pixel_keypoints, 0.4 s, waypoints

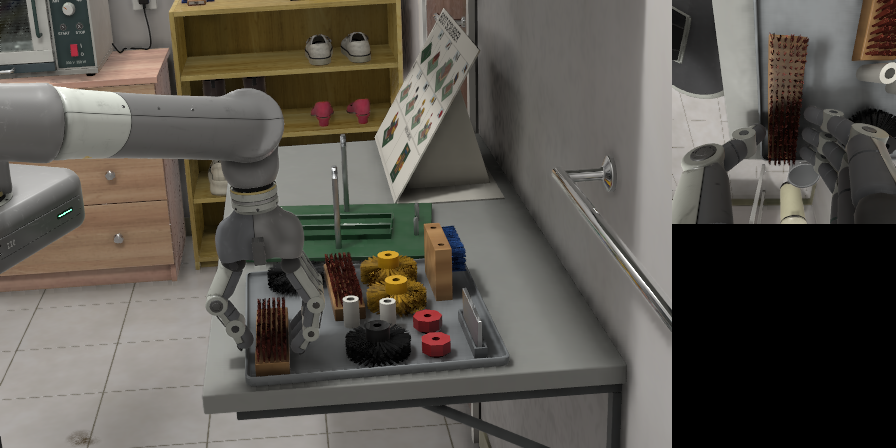R -86 141 1482, 9 93 35, 99 -11 2, 49, tips 0 -37 176, 30 35 178, 0 35 178, -30 35 178. Camera 690, -5 -94 -35

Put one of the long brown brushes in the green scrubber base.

R424532500417660500452654500t500511500i500488500m500488500r500489500
